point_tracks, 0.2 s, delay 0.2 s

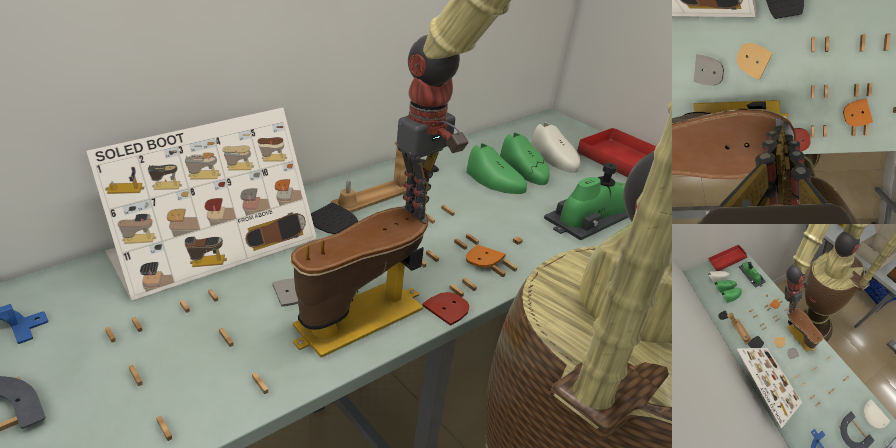R 151 -34 1173, -2 83 56, 82 -31 48, 0. Base. Camera 835, 2 -83 -56
0: (423.1, 146.5, 1.105)
1: (412.6, 206.0, 1.168)
2: (420.9, 202.8, 1.177)
base: (0.000, 0.000, 0.000)

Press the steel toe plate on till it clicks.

0: (423.0, 148.4, 1.107)
1: (412.3, 207.7, 1.170)
2: (420.7, 204.5, 1.180)
